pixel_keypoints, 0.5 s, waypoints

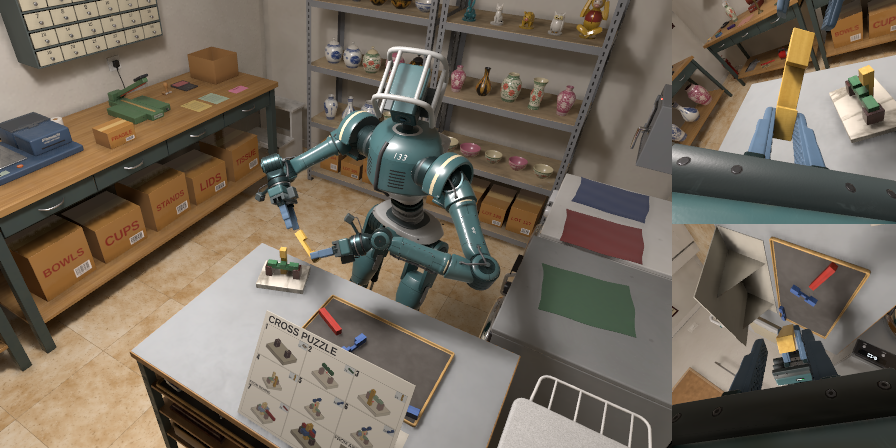R -136 4 1473, 32 93 -18, 29 9 95, 41. L -61 96 1443, -93 25 25, 28 8 96, 21. Base. Camera 1177, 3 -81 -59

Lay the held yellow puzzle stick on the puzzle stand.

R451463492459515493466517493 L516532500480546493478545507
